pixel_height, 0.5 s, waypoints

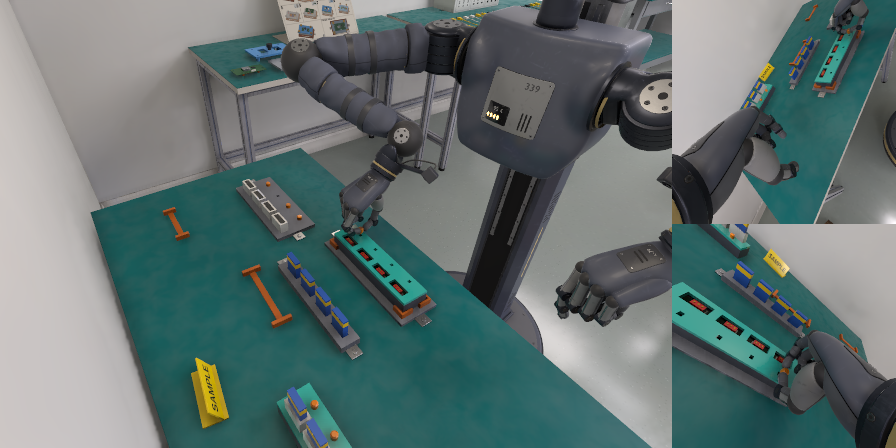R 60 598 683, -4 100 -3, -83 -5 -55, 2, tips 18 34 106, 18 57 108, 7 45 66, -10 42 58, -22 41 53. L 356 463 366, 2 100 0, 100 -2 -2, 27, tips 15 -18 124, 15 -76 125, 7 -43 74, -10 -40 66, -21 -39 59. Base. Camera 646, 1 64 77, 100 -1 0

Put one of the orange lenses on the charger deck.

R358234041500500500498t500503499i500497498m500500500r500500500l500500500 L585310183500500500501t500500500i500500500m500500500r500500500l500500500 B500500500
